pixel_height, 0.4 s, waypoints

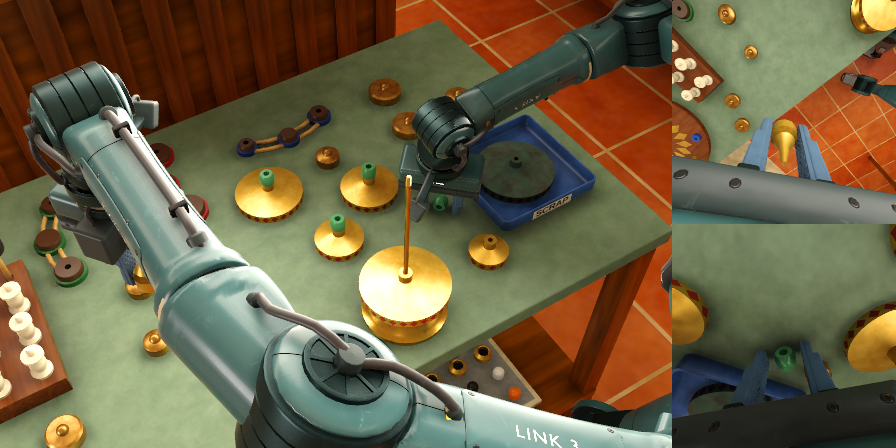R 111 876 764, 6 97 25, -97 -1 25, 37. L -209 596 439, 1 100 0, 92 -1 -39, 27. Base. Camera 891, -4 77 64, 100 5 0

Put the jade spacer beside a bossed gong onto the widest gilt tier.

R439201015500500500463 L148274295500500500473 B500500500
